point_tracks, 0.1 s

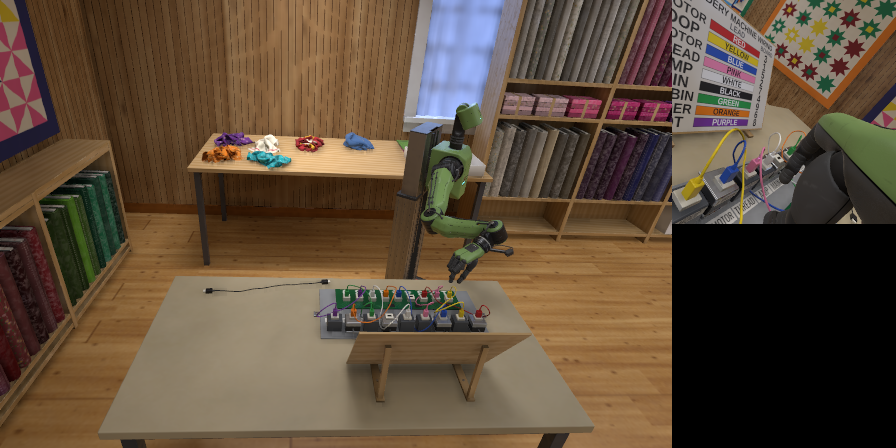R 414 192 1398, -39 88 27, -77 -15 -63, 18, tips 15 24 124, 15 70 126, 7 44 74, -10 40 66. Base. Camera 1801, 6 -88 -47
0: (471.5, 248.6, 1.366)
1: (458.0, 279.0, 1.410)
2: (451.6, 278.3, 1.386)
3: (0.015, 0.024, 0.124)
4: (0.015, 0.070, 0.126)
5: (0.007, 0.044, 0.074)
6: (-0.010, 0.040, 0.066)
base: (0.000, 0.000, 0.000)

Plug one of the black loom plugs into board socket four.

0: (472.8, 248.9, 1.358)
1: (456.1, 277.2, 1.411)
2: (450.9, 277.4, 1.383)
3: (0.015, 0.024, 0.125)
5: (0.006, 0.043, 0.074)
